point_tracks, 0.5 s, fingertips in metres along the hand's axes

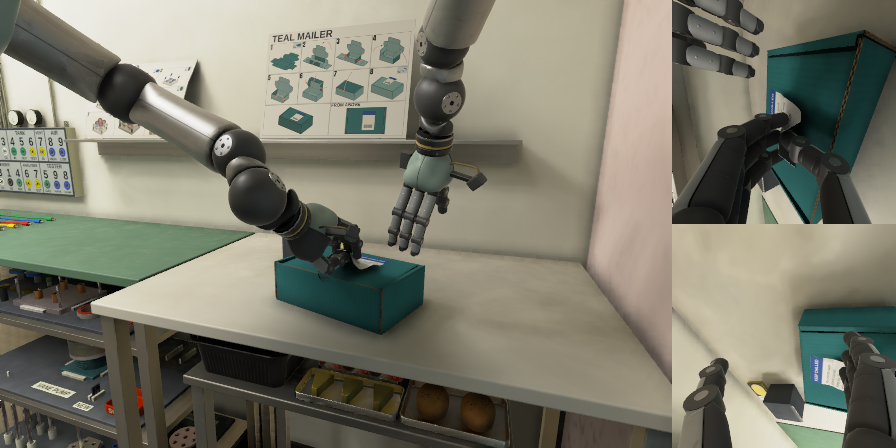R 164 -1 734, 3 83 56, -63 45 -64, 126, tips 0 -75 145, 23 74 147, 0 74 147, -23 74 147. L 14 54 708, 51 39 77, -33 91 -24, 0, tips 0 5 144, 23 -4 145, 0 -9 147, -23 -2 145. Base. Camera 315, 0 -98 -21
0: (430.4, 163.3, 0.667)
1: (441.5, 205.8, 0.780)
2: (403.2, 241.2, 0.687)
3 thumb: (0.000, -0.075, 0.145)
4 index: (0.023, 0.074, 0.147)
5 middle: (0.000, 0.074, 0.147)
6 ring: (-0.023, 0.074, 0.147)
10: (305.0, 227.8, 0.616)
11: (341.3, 258.3, 0.706)
12: (344.9, 247.9, 0.711)
13 thumb: (0.000, 0.005, 0.144)
14 index: (0.023, -0.004, 0.145)
15 middle: (0.000, -0.009, 0.147)
16 ring: (-0.023, -0.002, 0.145)
base: (0.000, 0.000, 0.000)

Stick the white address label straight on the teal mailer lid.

0: (401.8, 163.9, 0.722)
1: (419.8, 205.0, 0.830)
2: (383.3, 238.1, 0.735)
6 ring: (-0.023, 0.073, 0.147)
10: (304.9, 227.8, 0.617)
11: (341.1, 258.3, 0.706)
12: (344.8, 247.8, 0.711)
13 thumb: (0.000, 0.001, 0.142)
14 index: (0.023, -0.004, 0.144)
15 middle: (0.000, 0.000, 0.143)
